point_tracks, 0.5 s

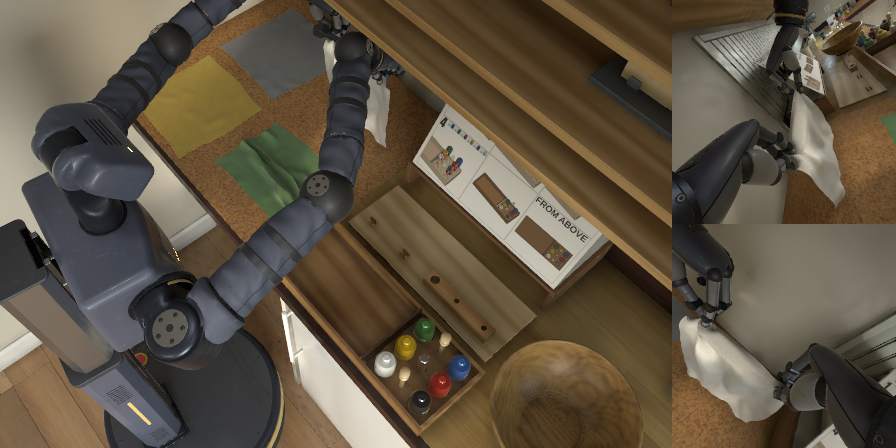R 102 -326 1457, 7 43 90, 64 -71 29, 0, tips 15 39 125, 24 51 126, 8 50 126, -10 43 56, -22 42 51. L -2 -443 1548, 23 59 77, -85 -26 45, 0, tips 19 -52 120, 28 -58 127, 6 -49 123, -10 -43 56, -22 -42 51. Base. Camera 1332, 0 -50 -87
0: (380.7, 38.7, 1.349)
1: (378.2, 78.7, 1.454)
2: (383.7, 72.9, 1.460)
3: (0.015, 0.039, 0.125)
4: (0.024, 0.051, 0.126)
5: (0.008, 0.050, 0.126)
6: (-0.010, 0.043, 0.056)
7: (-0.022, 0.042, 0.051)
10: (321.4, -9.7, 1.455)
11: (330.4, 33.9, 1.553)
12: (337.7, 35.0, 1.543)
13: (0.019, -0.052, 0.120)
14: (0.028, -0.058, 0.127)
15: (0.006, -0.049, 0.123)
16: (-0.010, -0.043, 0.056)
17: (-0.022, -0.042, 0.051)
base: (0.000, 0.000, 0.000)

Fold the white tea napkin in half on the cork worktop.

0: (374.9, 51.6, 1.365)
1: (372.8, 90.2, 1.470)
2: (378.4, 84.3, 1.476)
3: (0.018, 0.063, 0.115)
4: (0.020, 0.038, 0.120)
5: (0.005, 0.039, 0.120)
6: (-0.011, 0.043, 0.056)
7: (-0.021, 0.041, 0.051)
10: (316.0, 2.2, 1.473)
11: (325.2, 44.5, 1.571)
12: (332.4, 45.7, 1.561)
13: (0.019, -0.073, 0.107)
14: (0.020, -0.038, 0.118)
15: (0.005, -0.038, 0.117)
16: (-0.010, -0.042, 0.056)
17: (-0.022, -0.042, 0.050)
